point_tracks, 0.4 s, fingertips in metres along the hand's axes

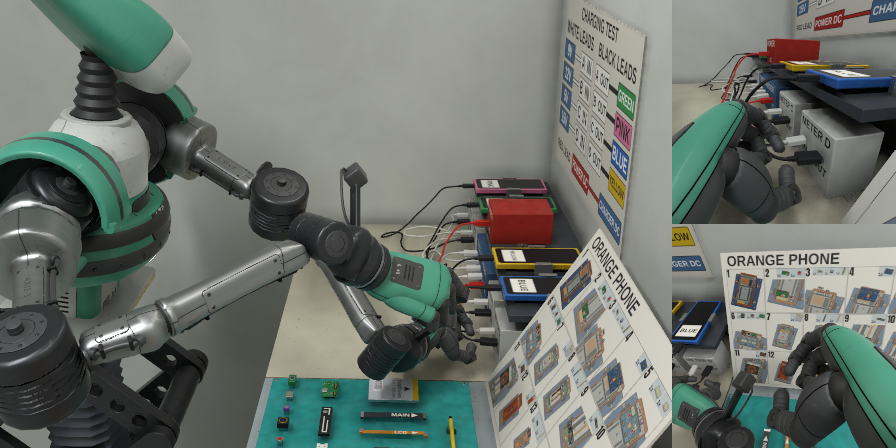R 120 104 1091, 17 48 86, 97 8 -24, 7, tips 17 31 106, 18 63 107, 6 43 74, -10 40 66, -21 39 60. L 224 193 1356, 74 47 48, -1 72 -69, 6, tips 18 -32 106, 18 -62 108, 7 -44 74, -10 -40 66, -21 -39 59. Base. Camera 714, -2 -93 -36
0: (418.9, 262.6, 0.988)
1: (416.6, 302.1, 1.094)
2: (436.9, 304.1, 1.088)
3 thumb: (0.017, 0.031, 0.106)
4 index: (0.018, 0.063, 0.107)
5 middle: (0.006, 0.043, 0.074)
6 ring: (-0.010, 0.040, 0.066)
7 little: (-0.021, 0.039, 0.060)
10: (421.9, 311.1, 1.299)
11: (474.1, 348.7, 1.347)
12: (472.5, 335.4, 1.365)
13 thumb: (0.018, -0.032, 0.106)
14 index: (0.018, -0.062, 0.108)
15 middle: (0.007, -0.044, 0.074)
16 ring: (-0.010, -0.040, 0.066)
17 little: (-0.021, -0.039, 0.059)
base: (0.000, 0.000, 0.000)

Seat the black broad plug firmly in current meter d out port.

0: (418.8, 262.4, 0.988)
1: (416.6, 301.9, 1.095)
2: (436.9, 303.9, 1.088)
4 index: (0.017, 0.062, 0.108)
5 middle: (0.006, 0.043, 0.075)
10: (411.7, 298.7, 1.300)
11: (465.4, 338.6, 1.343)
12: (464.9, 325.4, 1.361)
13 thumb: (0.018, -0.031, 0.106)
